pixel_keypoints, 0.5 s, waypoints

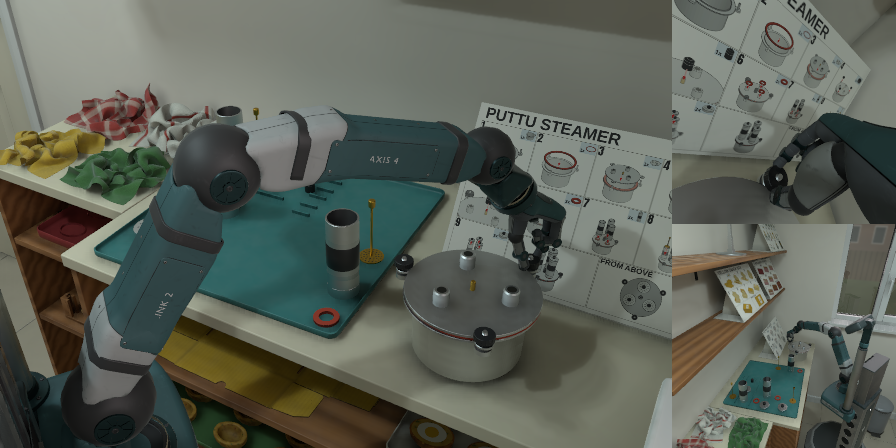R 299 50 1086, 2 83 55, 93 -22 30, 9, tips 6 29 124, 20 63 125, 6 45 70. Base. Camera 781, -2 -83 -56

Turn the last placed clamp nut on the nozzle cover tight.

R704447498682552497703543499t506494501i499506500m500500499 B500500500
